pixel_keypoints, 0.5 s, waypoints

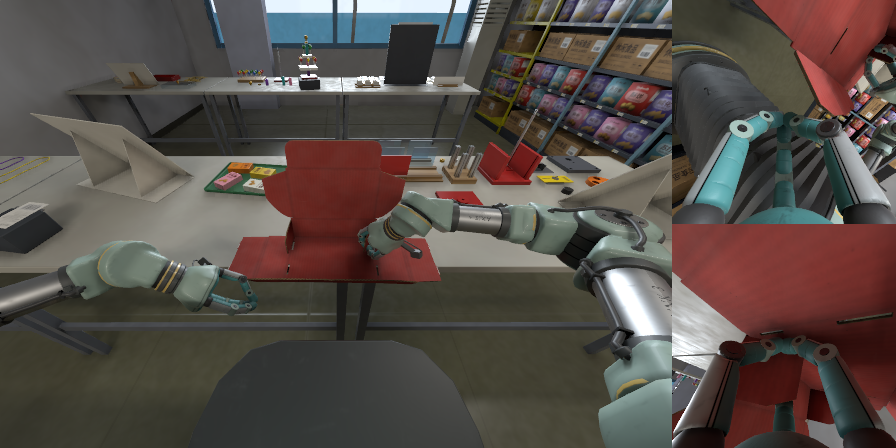R 97 66 657, -26 36 89, -84 36 -40, 0, tips 0 -8 143, 3 1 143, -9 6 145. L -197 179 513, 74 46 49, 33 -88 34, 0, tips 0 7 146, 6 -5 147, -7 -4 147. Base. Head 0 42. Camera 508, 0 -74 -68

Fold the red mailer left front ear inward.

R551518516538533522524544501t500524484i470484470m533481469 L377532603425562587421572587t500496499i495502497m505502497 B500500500
